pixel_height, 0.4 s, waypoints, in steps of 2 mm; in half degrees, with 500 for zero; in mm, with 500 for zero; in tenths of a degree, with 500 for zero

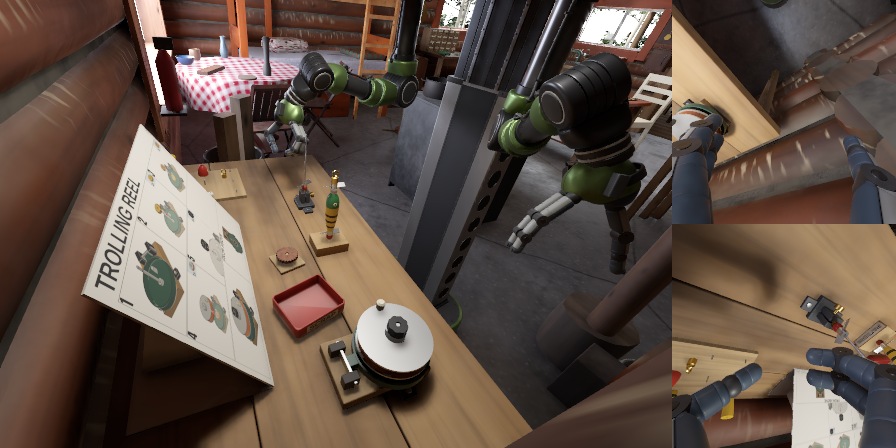R -121 363 809, -11 89 -45, 83 -16 -54, 42, tips 0 -30 130, 12 29 131, -12 29 130. L 388 284 355, -8 96 -26, 96 1 -26, 126, tips 0 75 145, 12 -74 147, -12 -74 147. Base. Camera 1318, 5 59 81, 100 -9 0

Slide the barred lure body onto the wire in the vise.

R218151473509521508500t500500500i500500500m500500500 L565252517500500500500 B500500500
